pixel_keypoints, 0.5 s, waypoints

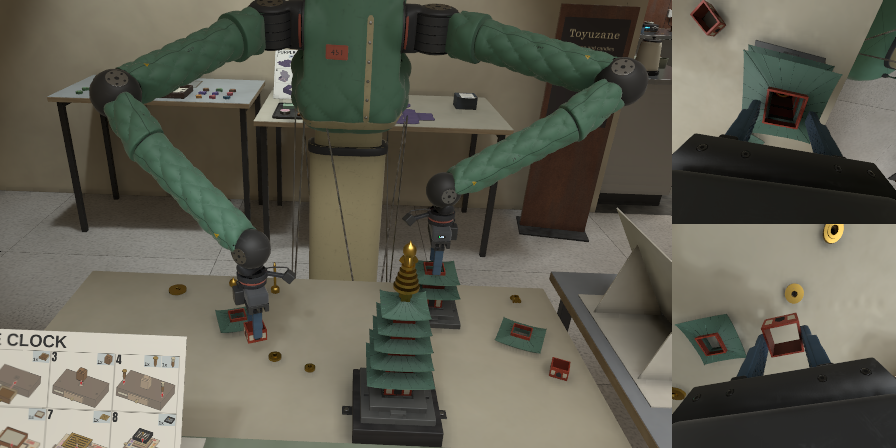R -192 243 1321, -2 90 43, 35 41 -84, 45. L 262 103 1470, -2 90 44, 6 -44 90, 64. Base. Camera 889, 3 -90 -44

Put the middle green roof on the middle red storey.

R469536550469592545473609551 L621480475614530479618556473 B500500500
